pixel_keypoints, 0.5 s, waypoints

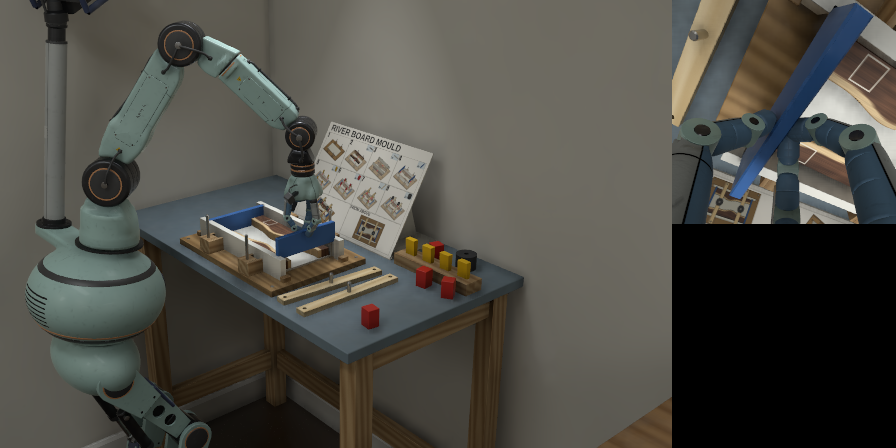R -78 17 2146, 2 94 35, -64 -26 72, 6, tips 0 -15 145, 5 7 142, -5 7 142. Base. Camera 931, 0 -93 -37

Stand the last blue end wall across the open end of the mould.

R467449502472518500464512503t500525484i478483479m521484480 B500500500
